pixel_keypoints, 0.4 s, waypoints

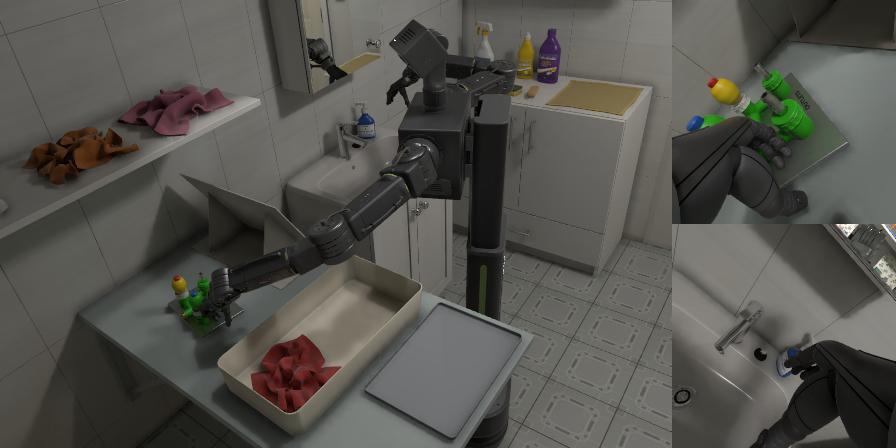R 243 -464 2142, 11 83 55, -73 -31 61, 81, tips 13 -10 103, 18 89 104, 3 90 105, -11 90 102, -24 88 86. L -311 260 1512, 12 83 55, 74 30 -61, 35, tips 12 -14 104, 20 -64 105, 5 -58 105, -8 -34 55, -18 -33 50. Base. Camera 1038, -11 -82 -55

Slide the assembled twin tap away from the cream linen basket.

R559275501571324501550317501 L378591500395650496378631506t500500500i502482500m501466499r500500500l500500500 B500500500
